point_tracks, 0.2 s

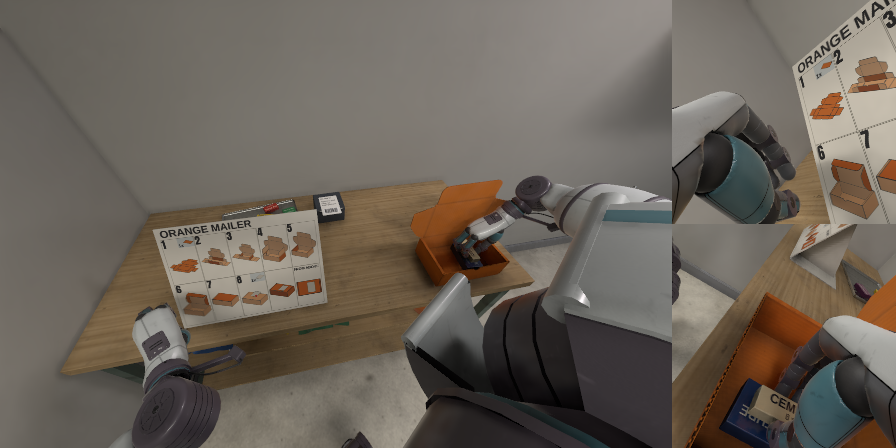R 471 94 789, 1 71 70, -99 8 -7, 24, tips 21 36 153, 30 80 154, 5 81 154. L -384 236 529, -45 27 85, 58 81 5, 13, tips 21 -42 153, 30 -75 154, 6 -75 154. Base. Head -42 45. Camera 1523, 0 -71 -71
0: (486.2, 225.7, 0.704)
1: (476.2, 249.3, 0.790)
2: (464.1, 250.4, 0.787)
3: (0.021, 0.036, 0.153)
4: (0.030, 0.080, 0.154)
5: (0.005, 0.081, 0.154)
10: (160.4, 331.3, 0.427)
11: (175.0, 329.7, 0.530)
12: (166.3, 318.7, 0.528)
13: (0.021, -0.042, 0.153)
14: (0.030, -0.075, 0.154)
15: (0.006, -0.075, 0.154)
base: (0.000, 0.000, 0.000)
head: (-0.732, 0.784)

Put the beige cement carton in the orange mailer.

0: (486.1, 225.7, 0.704)
1: (476.2, 249.3, 0.790)
2: (463.9, 250.4, 0.787)
5: (0.005, 0.082, 0.154)
10: (160.3, 331.4, 0.427)
11: (174.9, 329.8, 0.529)
12: (166.3, 318.7, 0.528)
13: (0.021, -0.041, 0.154)
head: (-0.730, 0.784)
